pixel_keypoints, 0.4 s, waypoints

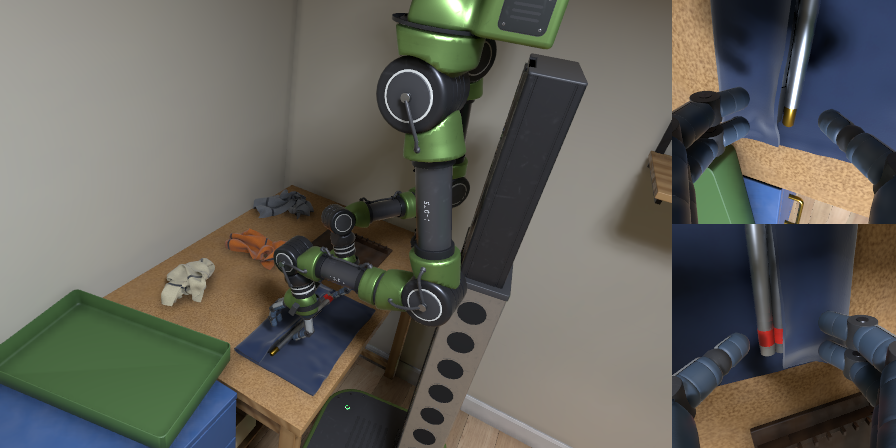R -25 185 1329, -38 69 61, -78 -60 19, 49, tips 0 -34 146, 12 32 147, -12 32 147. L -128 270 1168, -38 69 61, 78 60 -18, 48, tips 0 33 145, 12 -32 147, -12 -32 147. Base. Camera 939, 13 -84 -52

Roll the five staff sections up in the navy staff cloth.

R501550504506610497470570509t500465500i500534500m500534500 L461608505467674498428626511t500537500i500465500m500465500 B500500500
